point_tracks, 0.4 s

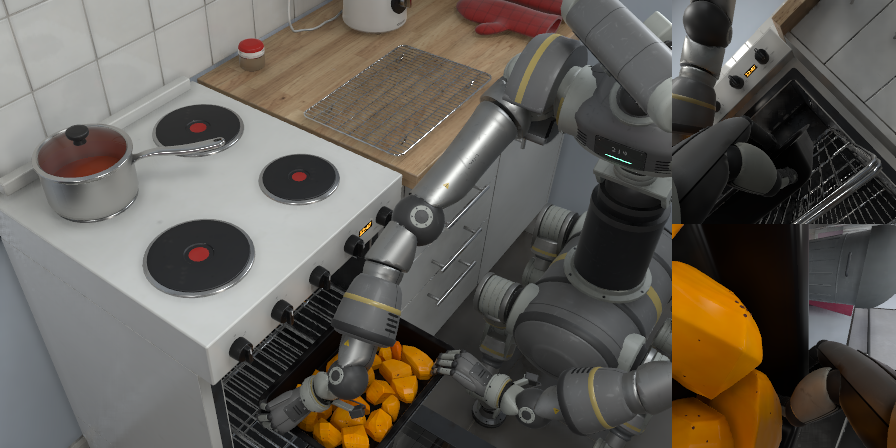R -118 364 1408, -47 14 87, -66 60 -45, 0, tips 13 32 104, 18 42 105, 4 41 103, -10 48 102, -22 41 91. L 219 289 1491, -58 20 79, 54 82 18, 0, tips 12 -36 104, 15 -49 104, 3 -46 105, -10 -48 102, -24 -55 92. Camera 1817, 0 -75 -67
0: (299.6, 419.7, 1.303)
1: (276.6, 410.2, 1.413)
2: (269.2, 417.7, 1.404)
3: (0.013, 0.032, 0.104)
4: (0.018, 0.042, 0.105)
5: (0.004, 0.041, 0.103)
6: (-0.010, 0.048, 0.102)
7: (-0.022, 0.041, 0.091)
10: (487.4, 363.3, 1.396)
11: (445.8, 370.2, 1.493)
12: (440.8, 362.5, 1.489)
13: (0.012, -0.036, 0.104)
14: (0.015, -0.049, 0.104)
15: (0.003, -0.046, 0.105)
16: (-0.010, -0.048, 0.102)
17: (-0.024, -0.055, 0.092)

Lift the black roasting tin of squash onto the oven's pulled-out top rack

0: (294.3, 413.6, 1.326)
1: (271.4, 404.9, 1.435)
2: (264.2, 412.3, 1.426)
3: (0.014, 0.061, 0.088)
4: (0.016, 0.027, 0.097)
5: (0.005, 0.028, 0.093)
6: (-0.009, 0.041, 0.099)
10: (480.1, 359.9, 1.417)
11: (439.2, 366.9, 1.513)
12: (434.2, 359.2, 1.509)
13: (0.011, -0.067, 0.085)
14: (0.016, -0.035, 0.098)
15: (0.004, -0.036, 0.099)
16: (-0.009, -0.043, 0.100)
17: (-0.024, -0.052, 0.091)
